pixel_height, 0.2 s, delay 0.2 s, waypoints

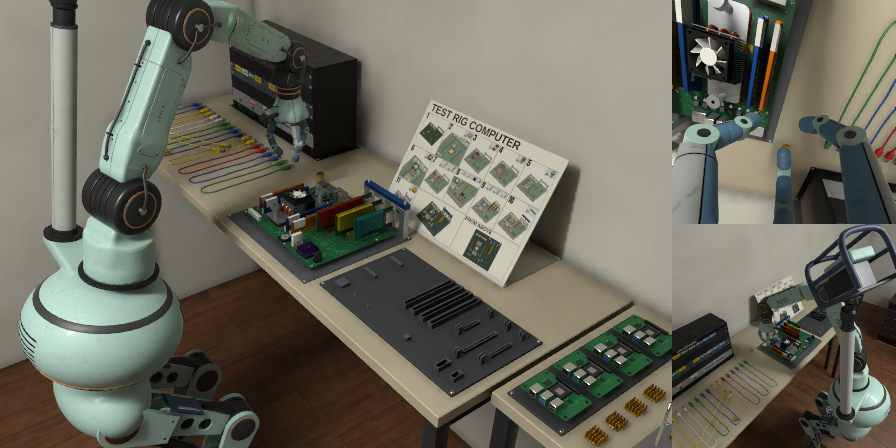R -113 767 1612, 0 100 -1, -36 1 93, 46, tips 0 -38 147, 24 14 147, -24 14 146. Base. Camera 891, 0 52 85, 100 0 0

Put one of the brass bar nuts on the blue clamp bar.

R261142124501449501483t500510499i490494498m510495498 B500500500
